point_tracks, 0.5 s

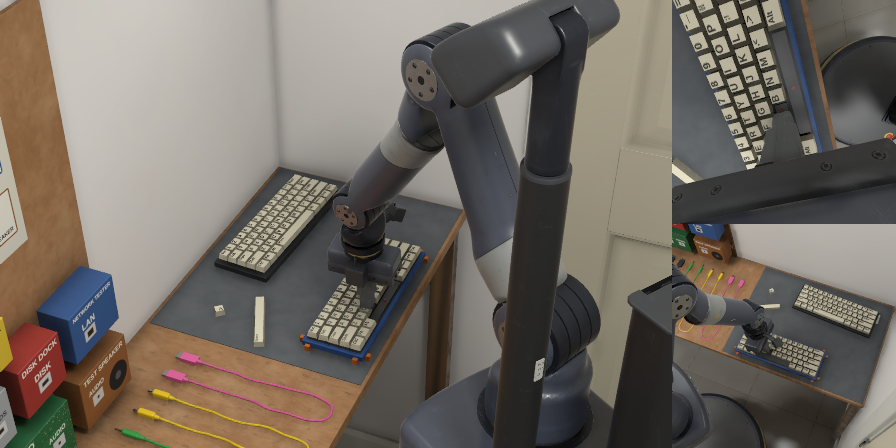R 52 126 1866, 7 72 69, 92 23 -32, 0. Base. Camera 1252, -2 -80 -59
0: (362.9, 247.9, 1.783)
1: (360.8, 297.0, 1.869)
2: (372.0, 300.0, 1.863)
base: (0.000, 0.000, 0.000)

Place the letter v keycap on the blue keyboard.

0: (341.8, 234.4, 1.770)
1: (328.8, 285.1, 1.856)
2: (357.8, 286.3, 1.852)
